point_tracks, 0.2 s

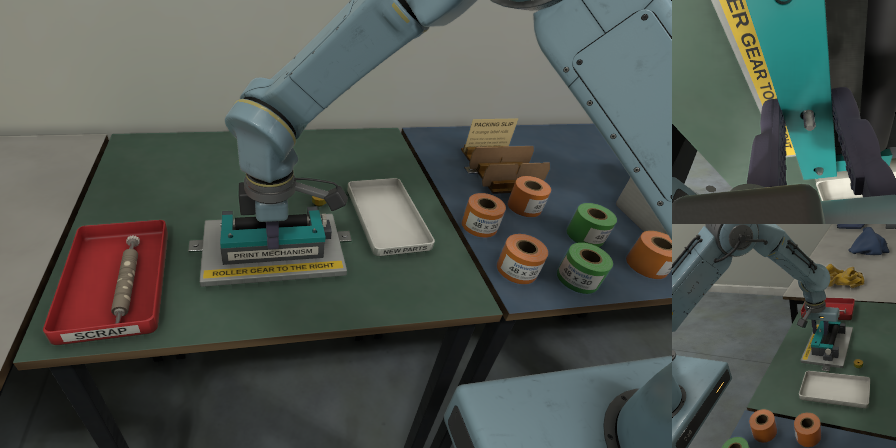R -95 22 665, -6 77 64, -16 -64 75, 28. Camera 510, 7 -77 -64
0: (268.9, 170.1, 0.589)
1: (272.7, 248.5, 0.647)
2: (271.0, 227.4, 0.683)

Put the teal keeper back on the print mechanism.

0: (268.8, 171.3, 0.590)
1: (272.5, 247.3, 0.652)
2: (271.1, 230.4, 0.681)
